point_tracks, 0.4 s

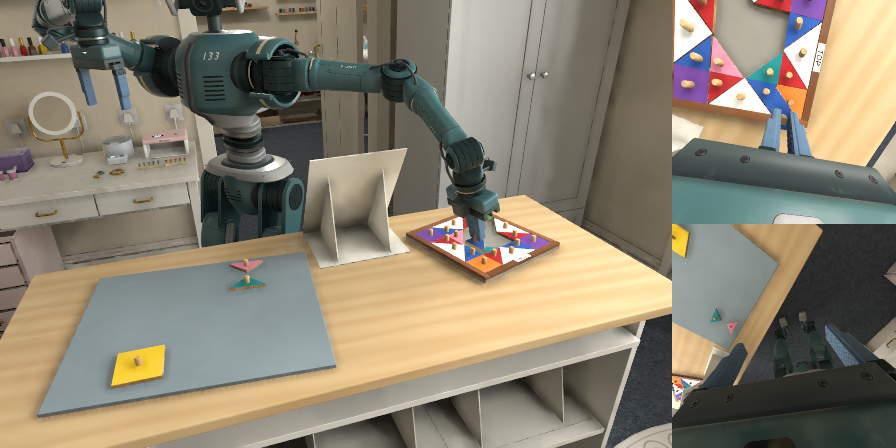R -511 -274 1057, 4 89 45, -86 -20 47, 110. L 325 21 1084, 29 78 56, 52 36 -78, 10. Base. Camera 613, -4 -89 -45
0: (92.6, 43.7, 1.003)
1: (125.9, 103.0, 1.026)
2: (89.0, 98.5, 1.087)
10: (469.5, 189.3, 1.017)
11: (481.4, 234.6, 1.072)
12: (471.5, 229.6, 1.096)
base: (0.000, 0.000, 0.000)

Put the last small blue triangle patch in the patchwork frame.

0: (92.8, 43.7, 1.003)
1: (126.0, 103.0, 1.027)
2: (89.1, 98.5, 1.087)
10: (482.0, 177.7, 1.105)
11: (490.9, 219.3, 1.163)
12: (484.7, 216.5, 1.179)
